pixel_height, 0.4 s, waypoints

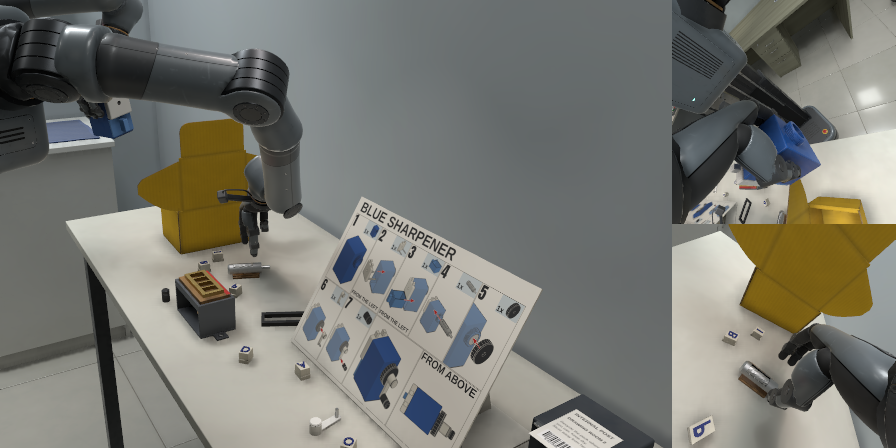R -172 583 1317, -1 100 1, -27 -1 96, 49, tips 17 14 123, 26 79 125, 6 80 124, -13 41 66. L -505 306 1421, 15 98 10, 55 -17 82, 51, tips 17 -15 124, 27 -82 125, 6 -82 125, -16 -82 121. Base. Camera 661, 1 37 93, 100 -3 0

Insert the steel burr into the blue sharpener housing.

R256248062499507500501t500500500i500500500m500500500r500500500 L103105356500500500486t507445475i498534491m500520495r496508499
